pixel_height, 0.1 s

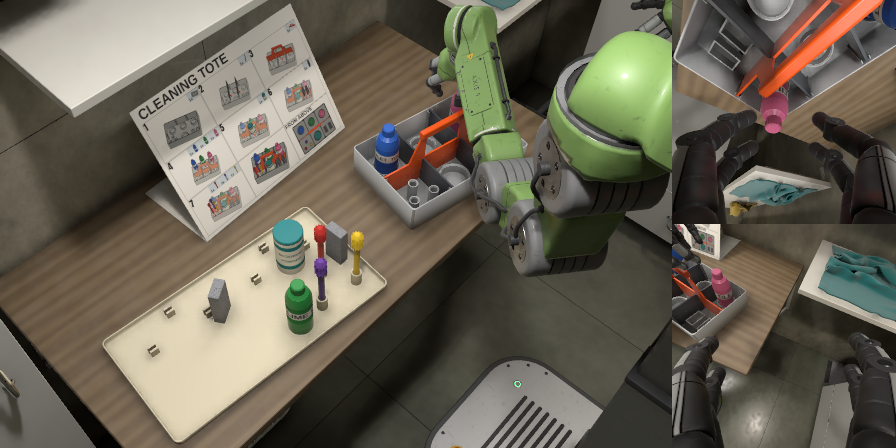R 573 945 1201, -64 67 38, 36 -18 91, 126, tips 18 -74 147, 18 74 147, -18 74 147, -18 -74 147. L 240 1023 1113, 7 90 43, -98 -1 19, 55, tips 18 36 147, 18 -36 147, -18 -36 147, -18 35 147. Base. Camera 1204, 0 80 60, 100 1 0

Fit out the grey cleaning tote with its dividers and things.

R625025259500500500500i500500500m500500500 L446098187495501501501t500500500i500500500m500499500r500501500 B500500500
